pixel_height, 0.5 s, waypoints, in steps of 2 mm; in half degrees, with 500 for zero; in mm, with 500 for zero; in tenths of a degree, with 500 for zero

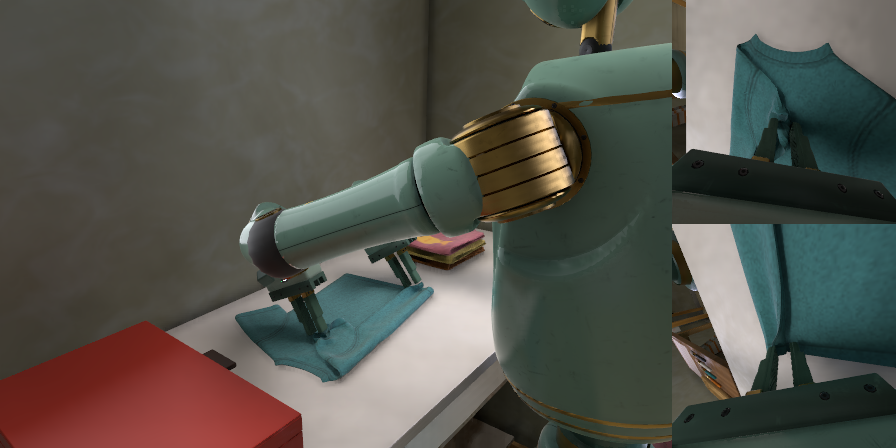R 153 500 1092, 47 82 -31, -70 57 44, 18. L -54 501 894, 38 89 -24, -75 45 49, 18. Base. Camera 1312, -1 32 95, 100 3 0

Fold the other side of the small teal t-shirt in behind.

R403275408505500507500 L307321408504500508500
